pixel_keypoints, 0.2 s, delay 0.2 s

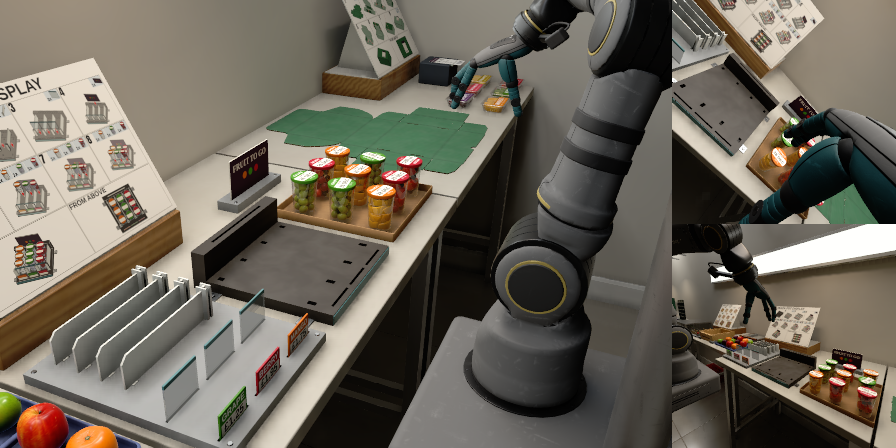R 235 -184 1033, -2 89 45, -91 -20 36, 81, tips 13 -10 103, 18 89 104, 3 90 105. Base. Camera 1401, 2 -89 -45

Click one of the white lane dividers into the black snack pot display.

R656236514 B500500500
